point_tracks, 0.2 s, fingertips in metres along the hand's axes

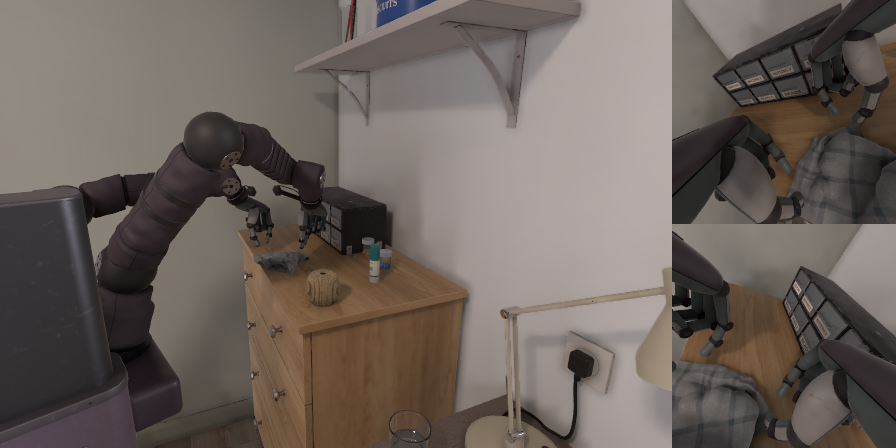R -99 56 1150, -15 95 28, 17 -25 95, 10, tips 15 21 140, 15 59 140, 7 35 80, -9 32 70, -22 31 63. L -230 52 1170, 12 97 19, -50 22 -84, 13, tips 15 -19 139, 15 -60 140, 6 -35 79, -9 -32 70, -22 -32 62. Camera 410, 0 -97 -26
0: (308.0, 203.7, 1.117)
1: (301.6, 242.8, 1.136)
2: (304.1, 239.8, 1.165)
3 thumb: (0.015, 0.021, 0.140)
4 index: (0.015, 0.059, 0.140)
5 middle: (0.007, 0.035, 0.080)
6 ring: (-0.009, 0.032, 0.070)
7 little: (-0.022, 0.031, 0.063)
10: (255.1, 201.8, 1.147)
11: (257.8, 241.0, 1.156)
12: (264.9, 238.3, 1.184)
13 thumb: (0.015, -0.019, 0.139)
14 index: (0.015, -0.060, 0.140)
15 middle: (0.006, -0.035, 0.079)
16 ring: (-0.009, -0.032, 0.070)
17 little: (-0.022, -0.032, 0.062)

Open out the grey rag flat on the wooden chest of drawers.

0: (308.1, 208.7, 1.120)
1: (301.8, 247.5, 1.140)
2: (304.2, 244.6, 1.168)
3 thumb: (0.015, 0.024, 0.139)
4 index: (0.015, 0.060, 0.141)
5 middle: (0.006, 0.036, 0.079)
7 little: (-0.022, 0.032, 0.062)
10: (255.6, 206.6, 1.150)
11: (258.4, 245.7, 1.158)
12: (265.3, 242.7, 1.187)
14 index: (0.016, -0.064, 0.140)
17 little: (-0.022, -0.032, 0.063)
